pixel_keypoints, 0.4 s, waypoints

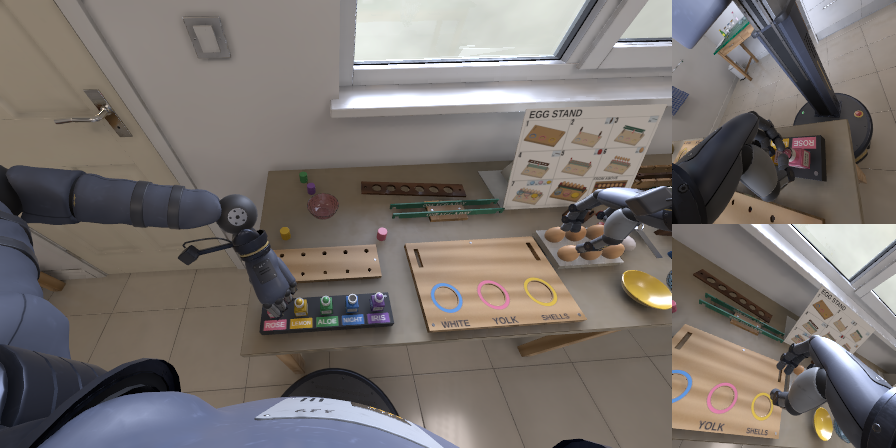R 436 22 442, 0 61 79, 16 -78 60, 29, tips 15 25 124, 23 69 125, 6 69 125, -10 40 66, -22 39 59. L -138 176 547, 0 61 79, -55 -66 51, 0, tips 18 -36 103, 19 -55 104, 6 -44 73, -10 -41 64, -21 -39 58. Base. Head 9 53. Camera 1398, 0 -61 -79

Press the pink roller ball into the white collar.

R805443503745531505734501498t500500500i500500500m500499500r500500500l500500500 L424580497434608500440623494t500501503i500500503m500500500r500500500l500500499 B500500500 E498499
